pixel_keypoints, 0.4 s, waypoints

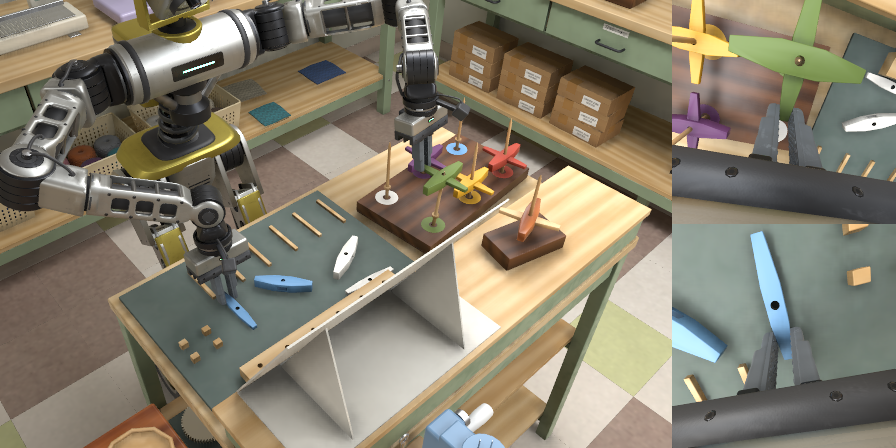R -211 137 1254, 7 80 59, -77 43 -48, 15. L 178 -125 1329, 10 80 59, -69 48 -53, 11. Base. Camera 964, 0 -74 -67

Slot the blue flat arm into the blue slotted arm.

R378532500394601498386608503 L576364529575442530581436525 B500500500
